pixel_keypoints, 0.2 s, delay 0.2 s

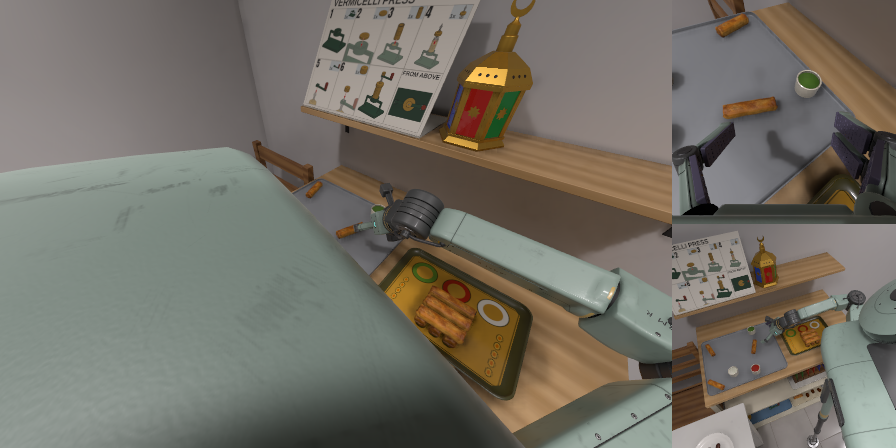R 118 -1 635, -9 6 99, 97 -21 10, 114. Base. Head 58 42. Camera 516, 0 -74 -67

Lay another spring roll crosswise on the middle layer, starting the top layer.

R533488596497505558536482588 B500500500
